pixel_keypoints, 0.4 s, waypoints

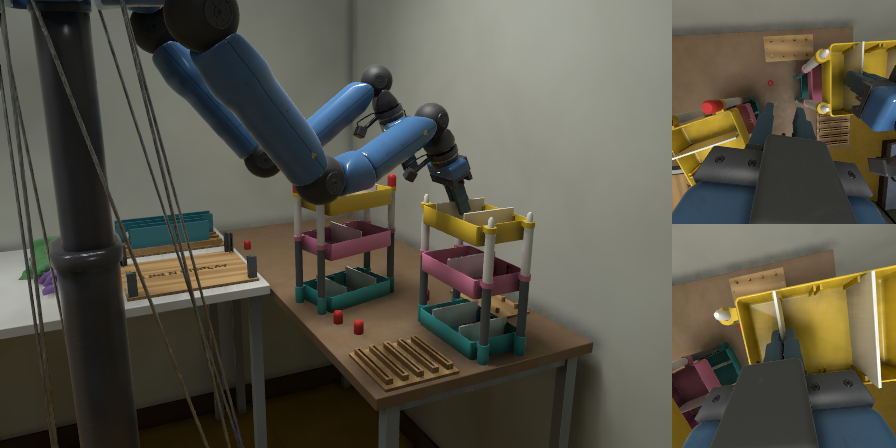R 291 -38 1388, 38 83 40, 41 23 -88, 7. L 183 -144 1482, 39 87 31, 17 26 -95, 30. Base. Camera 636, -1 -96 -27

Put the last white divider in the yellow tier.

R608407500618472505629477496 L555345500 B500500500
